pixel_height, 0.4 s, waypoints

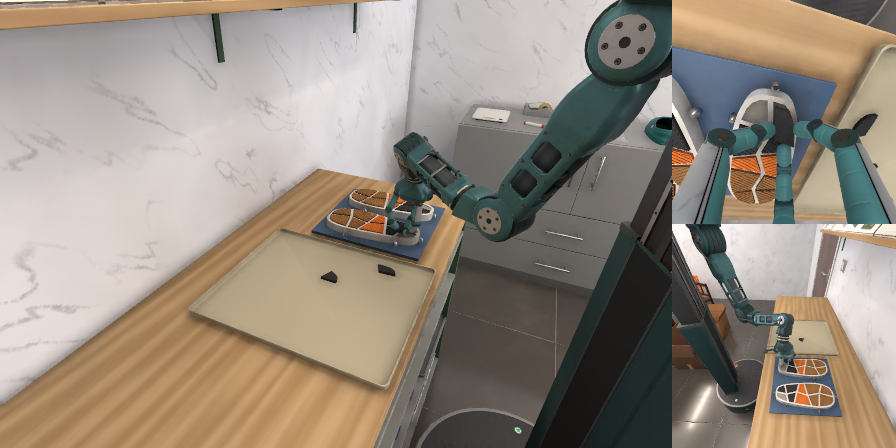R 187 562 927, -16 99 -2, -68 -12 -72, 24, tips 0 -21 152, 19 11 152, -16 9 152. Base. Camera 622, 0 51 86, 100 -1 0

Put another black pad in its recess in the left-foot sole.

R403227053501501500497t500501500i498498499m502500500 B500500500
